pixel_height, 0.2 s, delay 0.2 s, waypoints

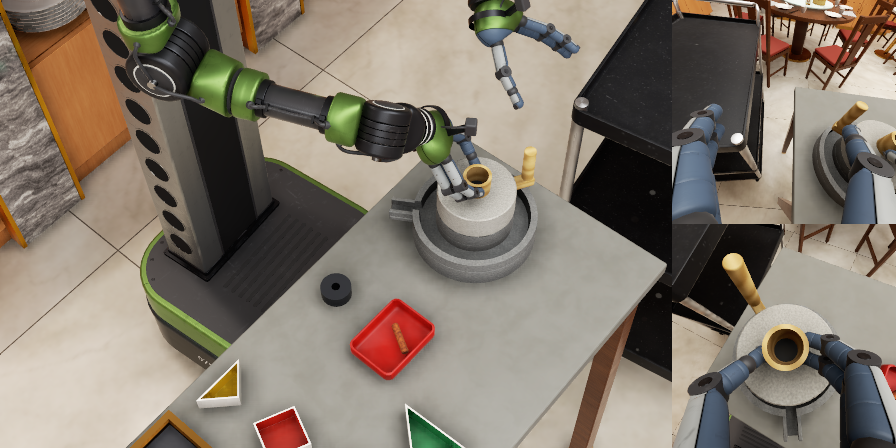R 128 1471 1077, 57 81 -13, -20 -2 -98, 35, tips 0 -25 144, 12 28 147, -12 26 146. L 251 1414 1242, 64 52 -57, -65 -3 -76, 126, tips 0 75 145, 12 -74 147, -12 -74 147. Base. Camera 1624, -5 83 56, 100 6 0

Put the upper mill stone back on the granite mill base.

R471177151500500500508t500495500i500505500m500505500 L541073210500500500500 B499500500
